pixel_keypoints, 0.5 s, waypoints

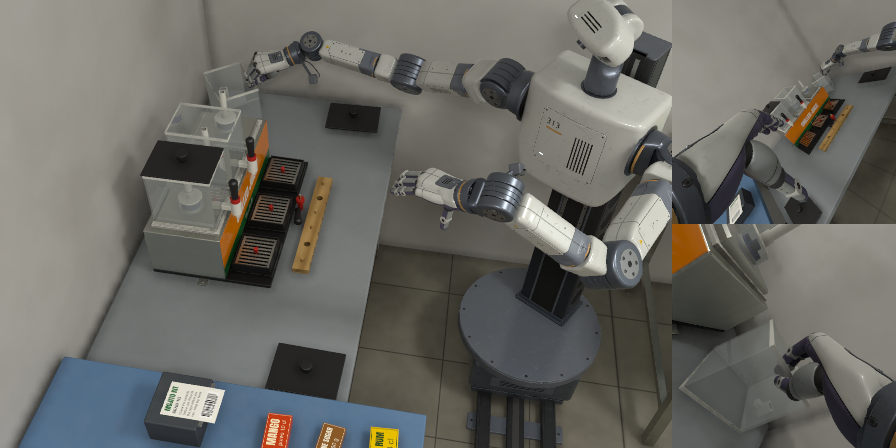R -257 -436 2285, -60 40 69, -74 4 -67, 0, tips 15 39 124, 23 53 124, 8 54 126, -10 40 60, -21 40 54. L 178 -40 1506, -27 46 85, 68 71 -17, 96, tips 15 12 123, 21 -106 124, 4 -106 125, -13 -107 122, -28 -104 102. Base. Camera 1527, 1 -68 -73

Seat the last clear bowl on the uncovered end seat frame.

R438248493419280493413280493t502519492i499494498m497487493r500501497l500502497 L610424500607500500567440500 B500500500
